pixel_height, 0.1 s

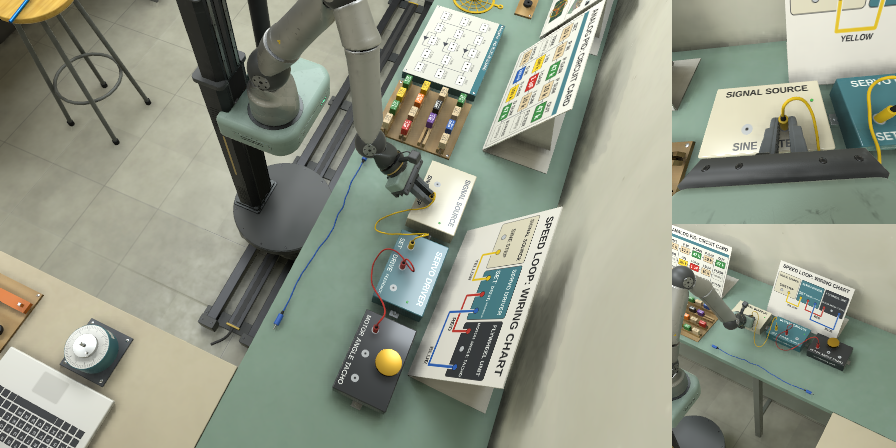R 244 1126 641, 71 63 -33, -42 0 -91, 13. Camera 1198, 0 90 45, 100 0 0

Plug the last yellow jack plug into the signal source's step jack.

R427195073501500501487
